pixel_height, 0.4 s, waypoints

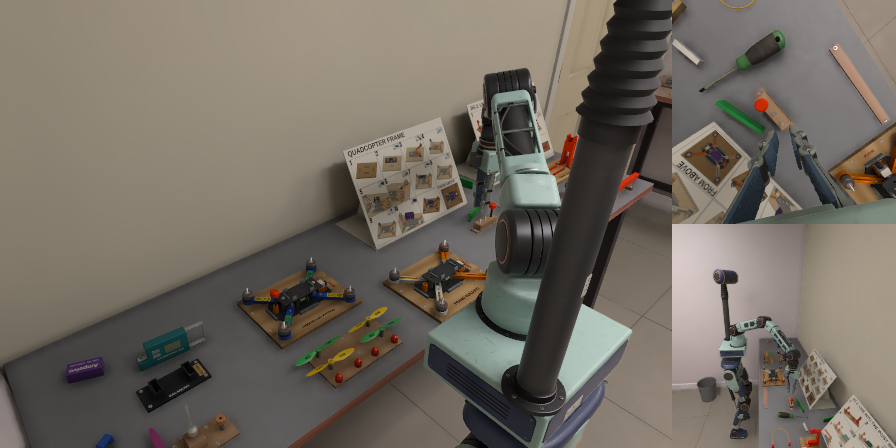R 427 739 1300, 0 100 -1, 25 -1 -97, 22. Base. Camera 833, -1 53 85, 100 1 0

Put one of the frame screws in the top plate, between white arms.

R478215048500500500500 B500500500
